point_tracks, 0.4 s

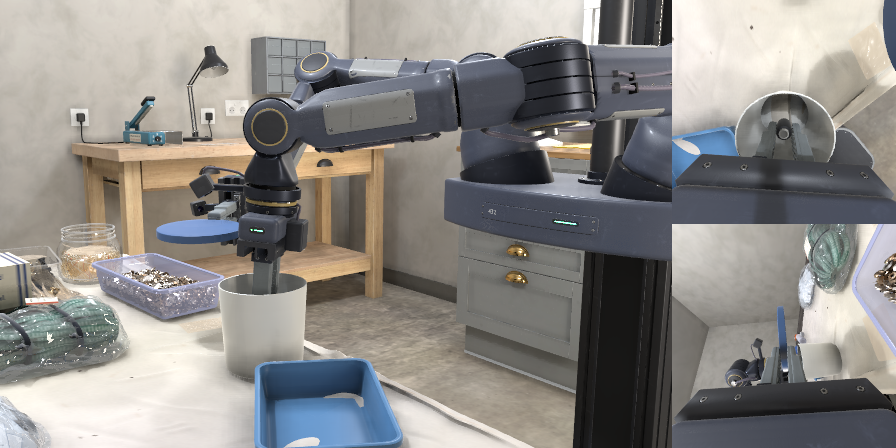R -179 -3 1002, -17 20 -96, 1 98 21, 9. L -89 102 831, -8 98 18, 17 -16 97, 21. Camera 1042, 0 -99 -17
0: (240.6, 206.5, 1.118)
1: (215.5, 211.2, 0.999)
2: (216.4, 230.3, 1.005)
10: (269.9, 210.6, 0.809)
11: (267.9, 300.4, 0.851)
12: (259.0, 309.7, 0.811)

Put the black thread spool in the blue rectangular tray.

0: (240.6, 206.4, 1.118)
1: (215.7, 214.1, 1.000)
2: (216.3, 227.4, 1.004)
10: (279.1, 139.9, 0.778)
11: (275.7, 237.6, 0.814)
12: (269.2, 242.3, 0.785)
